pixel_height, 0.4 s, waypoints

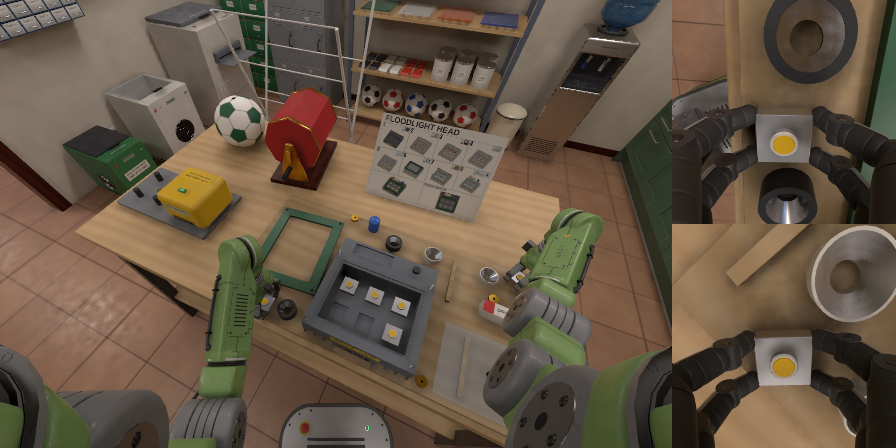R 559 755 385, 0 100 0, -87 0 -49, 38, tips 18 -27 146, 18 27 146, -18 27 146, -18 -27 146. L -206 755 310, 0 100 0, 37 0 93, 38, tips 18 27 146, 18 -27 146, -18 -27 146, -18 27 146. Base. Head 0 52. Camera 785, 0 79 62, 100 0 0

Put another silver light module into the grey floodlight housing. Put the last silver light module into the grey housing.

R526271072500500500485t500515495i500478493m500477492r500523493 L266295077500501500485t500486496i500520494m500518495r500482495 B500500500
